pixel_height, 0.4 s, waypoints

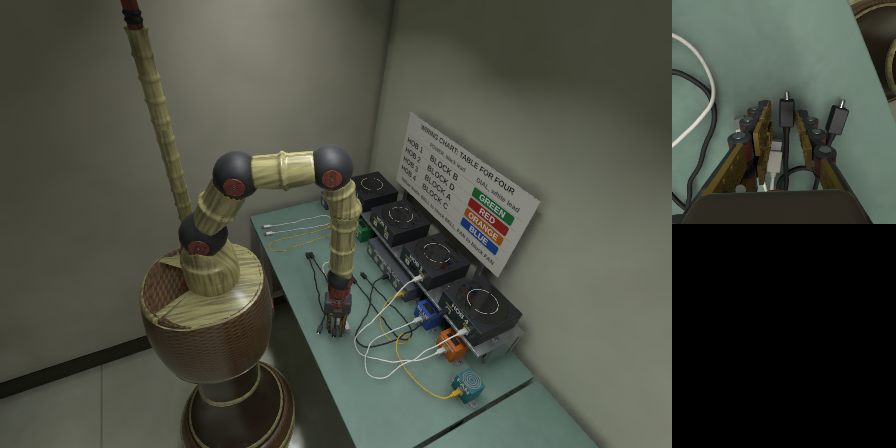R 75 1143 730, 1 100 -3, -100 1 3, 27. Base. Camera 1164, 4 65 76, 100 -7 0

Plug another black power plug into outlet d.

R333327020501507500500 B500500500
